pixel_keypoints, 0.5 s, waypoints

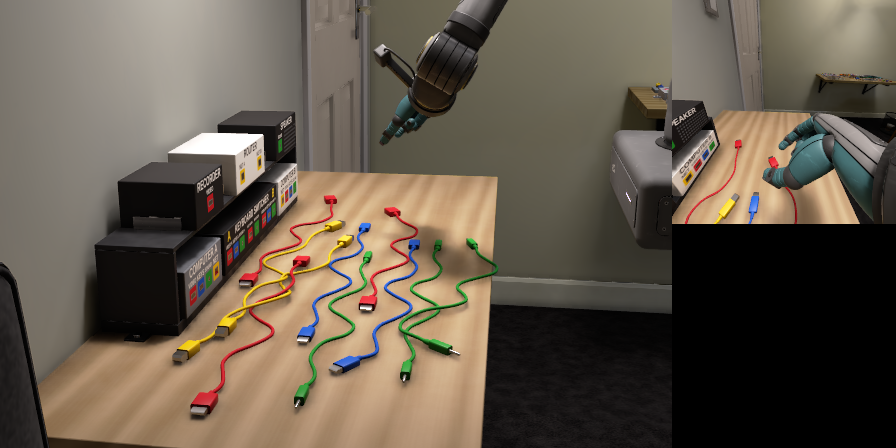R 86 -132 1374, -55 60 58, 52 -30 80, 19, tips 13 17 105, 13 61 105, 5 36 62. Base. Camera 1165, -1 -96 -28

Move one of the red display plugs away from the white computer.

R587326507550398535570395521t500499500i500500500m500500500 B500500500
